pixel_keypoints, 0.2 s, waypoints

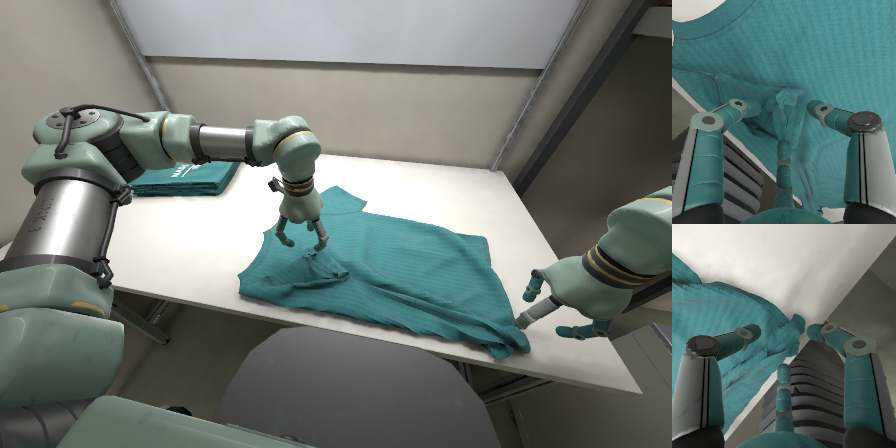R 376 171 416, 0 71 71, -19 69 -70, 60, tips 0 -38 147, 33 19 147, -33 19 147. L -73 34 550, 0 71 71, 18 -69 70, 60, tips 0 38 147, 33 -19 147, -33 -19 147. Base. Camera 503, 0 -72 -70

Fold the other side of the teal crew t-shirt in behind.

R754592483692610491713679479t500500500i500501500m500500500 L464464491473506488465539496t500500500i500500500m500500500
